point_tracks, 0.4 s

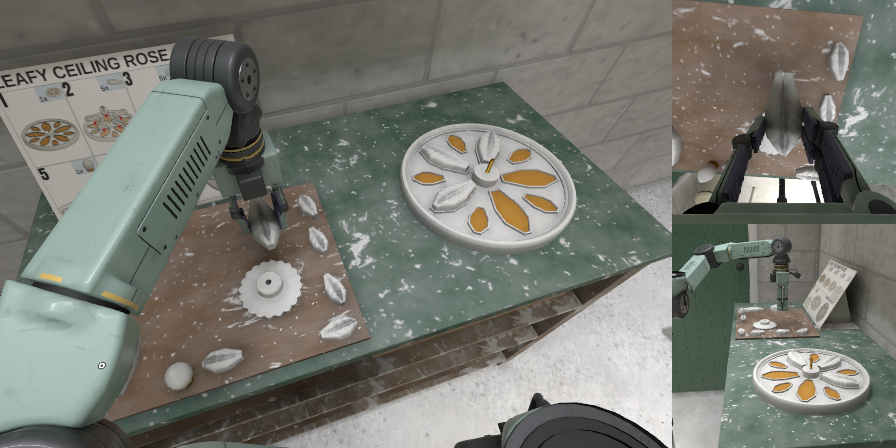R -120 -9 550, 1 59 81, 93 -30 20, 45. Base. Camera 553, -2 -59 -80
0: (244.3, 163.3, 0.454)
1: (241.5, 223.4, 0.544)
2: (280.6, 211.6, 0.557)
base: (0.000, 0.000, 0.000)

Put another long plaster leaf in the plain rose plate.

0: (319.0, 152.9, 0.462)
1: (307.3, 213.1, 0.553)
2: (339.1, 203.5, 0.564)
